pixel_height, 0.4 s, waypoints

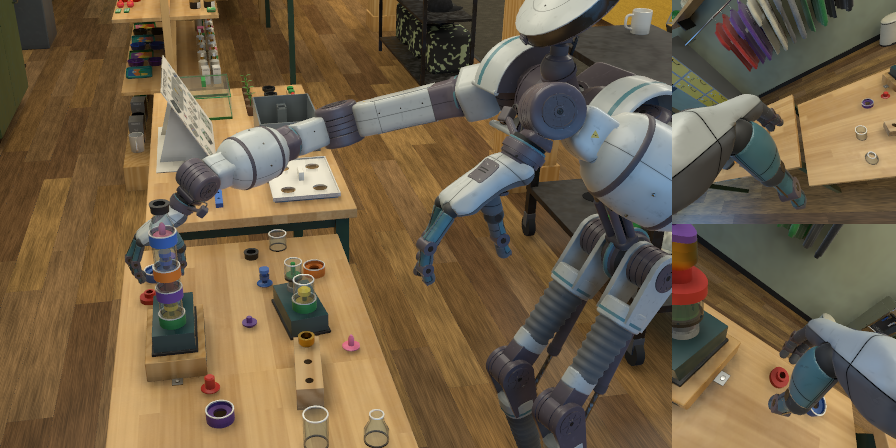R -443 1034 1788, 1 100 0, -97 1 -22, 71, tips 21 12 153, 34 104 155, 9 103 154. L 187 621 1106, -1 100 -1, 90 1 43, 119, tips 22 14 152, 30 -130 154, 6 -130 154. Base. Camera 1123, 0 45 89, 100 1 0

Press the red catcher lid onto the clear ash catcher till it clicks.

R144281060501504502501t501499500i500500500 L464257503500500500500 B500500500
